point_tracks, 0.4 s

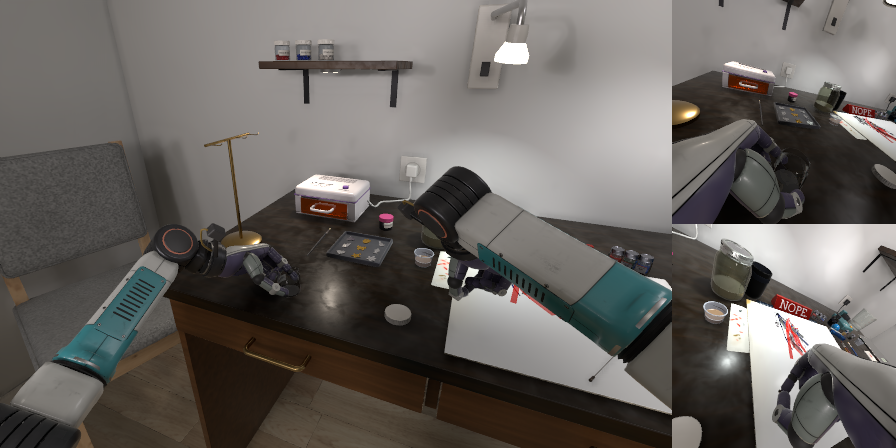R 216 122 575, -6 89 45, 86 -18 47, 0, tips 17 40 104, 20 52 102, 7 33 73, -8 29 66, -17 31 58. L -94 114 681, 78 63 7, -25 40 -88, 21, tips 15 -18 122, 15 -71 123, 6 -37 87, -9 -31 78, -18 -32 70. Camera 409, 0 -91 -42
0: (483.3, 233.2, 0.521)
1: (460.9, 298.2, 0.570)
2: (469.2, 294.9, 0.580)
3: (0.017, 0.040, 0.104)
4: (0.020, 0.052, 0.102)
5: (0.007, 0.033, 0.073)
6: (-0.008, 0.029, 0.066)
7: (-0.017, 0.031, 0.058)
10: (238.8, 242.7, 0.673)
11: (283.2, 286.6, 0.662)
12: (290.9, 275.2, 0.699)
13: (0.015, -0.018, 0.122)
14: (0.015, -0.071, 0.123)
15: (0.006, -0.037, 0.087)
16: (-0.009, -0.031, 0.078)
17: (-0.018, -0.032, 0.070)

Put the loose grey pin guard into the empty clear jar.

0: (441.2, 220.9, 0.527)
1: (405.9, 280.7, 0.579)
2: (410.2, 275.8, 0.595)
3: (0.018, 0.044, 0.102)
4: (0.021, 0.049, 0.101)
6: (-0.008, 0.030, 0.065)
7: (-0.017, 0.031, 0.059)
10: (241.7, 236.8, 0.663)
11: (288.6, 278.5, 0.662)
12: (292.8, 272.4, 0.681)
13: (0.019, -0.058, 0.107)
14: (0.021, -0.031, 0.108)
15: (0.006, -0.033, 0.080)
16: (-0.008, -0.030, 0.072)
17: (-0.016, -0.031, 0.064)
